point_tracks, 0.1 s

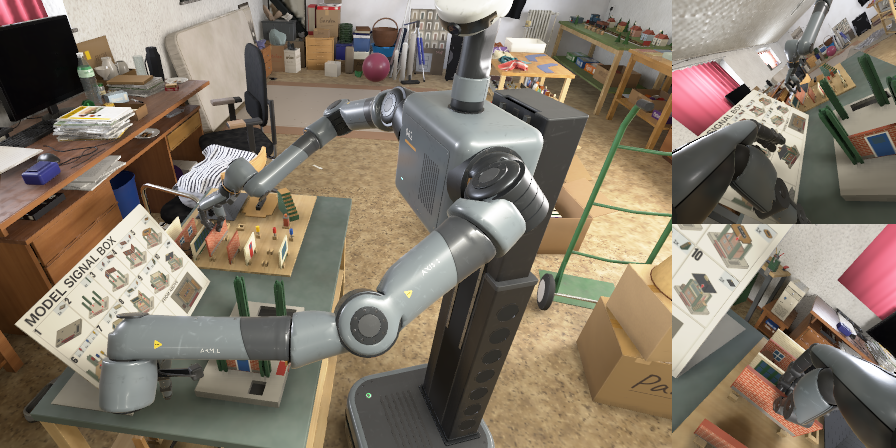R -383 11 1261, -1 83 56, -99 -8 9, 1, tips 17 38 123, 24 56 125, 6 55 124, -13 40 58. L -338 274 786, -10 65 75, 34 73 -59, 96, tips 17 13 122, 29 -106 123, 6 -107 125, -18 -107 121. Base. Camera 829, 1 -82 -57
0: (207.6, 193.6, 1.193)
1: (217.2, 226.8, 1.260)
2: (210.7, 226.3, 1.262)
3: (0.017, 0.038, 0.123)
4: (0.024, 0.056, 0.125)
5: (0.006, 0.055, 0.124)
6: (-0.013, 0.040, 0.058)
10: (148.2, 335.4, 0.696)
11: (166.1, 390.9, 0.752)
12: (160.8, 335.6, 0.820)
13: (0.017, 0.013, 0.122)
14: (0.029, -0.106, 0.123)
15: (0.006, -0.107, 0.125)
16: (-0.018, -0.107, 0.121)
base: (0.000, 0.000, 0.000)

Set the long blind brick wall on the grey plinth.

0: (206.2, 186.9, 1.161)
1: (215.9, 221.3, 1.227)
2: (209.7, 220.8, 1.229)
3: (0.018, 0.044, 0.121)
4: (0.024, 0.052, 0.123)
5: (0.006, 0.051, 0.122)
6: (-0.013, 0.041, 0.057)
10: (148.4, 335.5, 0.695)
11: (166.2, 391.0, 0.752)
12: (160.9, 335.6, 0.820)
